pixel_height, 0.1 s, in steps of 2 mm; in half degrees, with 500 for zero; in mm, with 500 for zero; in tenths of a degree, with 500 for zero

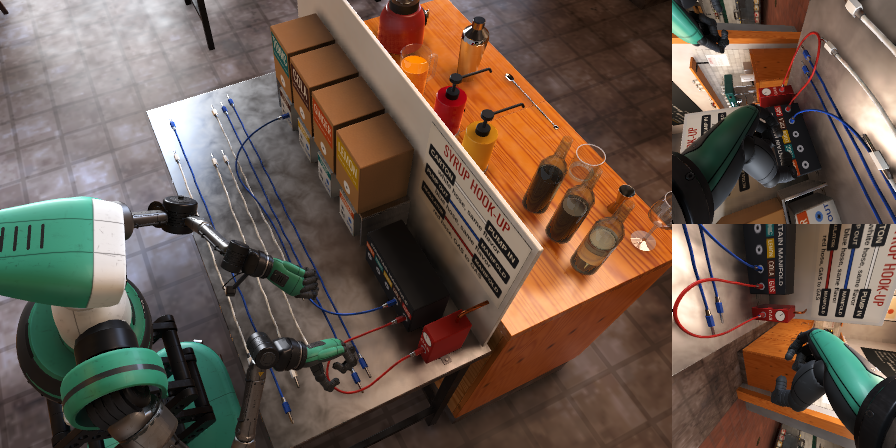R 17 1179 383, 55 68 -48, 66 0 75, 16, tips 17 25 106, 17 69 108, 6 43 74, -10 40 66, -21 39 59. L -71 1248 663, 57 65 50, -66 0 75, 15, tips 17 -25 106, 17 -68 107, 7 -43 74, -10 -41 66, -21 -39 60. Base. Camera 2192, 0 83 56, 100 0 0

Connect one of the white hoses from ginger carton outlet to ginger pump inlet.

R345377507500500500501t500500500i500500500m500500500r500500499l501500500 L309278472500500500501t500500500i500500500m500500500r500500500l500500499 B479547500
